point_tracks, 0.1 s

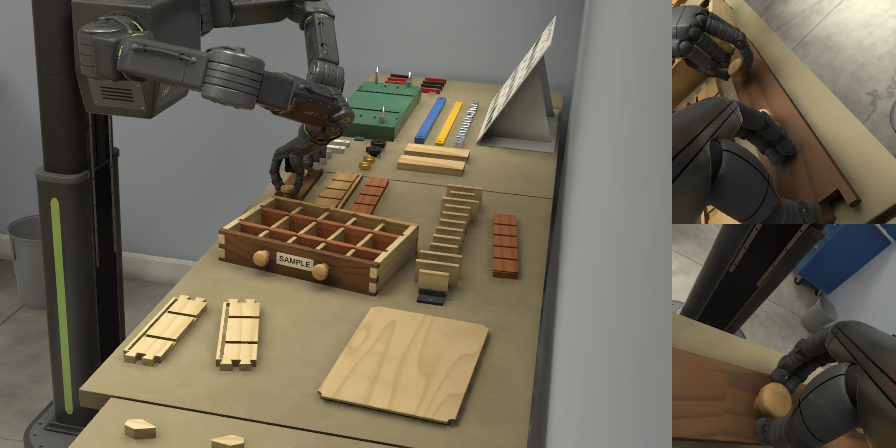R -98 -76 1999, -4 93 37, -78 -26 57, 29, tips 13 18 105, 20 60 105, 6 60 105, -9 34 55, -18 33 50. L -62 -127 2159, -2 90 43, 23 -41 88, 39, tips 13 -13 105, 20 -65 105, 5 -65 105, -8 -34 55, -18 -32 50. Base. Camera 720, 4 -93 -38
0: (288.5, 129.0, 1.954)
1: (296.1, 188.6, 1.985)
2: (278.1, 182.9, 2.012)
3: (0.013, 0.018, 0.105)
4: (0.020, 0.060, 0.105)
5: (0.006, 0.060, 0.105)
6: (-0.009, 0.034, 0.055)
7: (-0.018, 0.033, 0.050)
10: (307.2, 113.7, 2.107)
11: (310.1, 160.7, 2.185)
12: (303.2, 170.3, 2.133)
13: (0.013, -0.013, 0.105)
14: (0.020, -0.065, 0.105)
15: (0.005, -0.065, 0.105)
16: (-0.008, -0.034, 0.055)
17: (-0.018, -0.032, 0.050)
base: (0.000, 0.000, 0.000)

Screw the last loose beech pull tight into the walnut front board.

0: (288.5, 129.2, 1.955)
1: (292.1, 187.5, 1.991)
2: (282.1, 184.3, 2.006)
3: (0.013, 0.025, 0.105)
4: (0.020, 0.054, 0.105)
5: (0.005, 0.055, 0.105)
7: (-0.017, 0.033, 0.050)
10: (307.3, 116.6, 2.109)
11: (310.4, 162.7, 2.189)
12: (303.4, 173.0, 2.137)
14: (0.020, -0.063, 0.105)
15: (0.005, -0.068, 0.106)
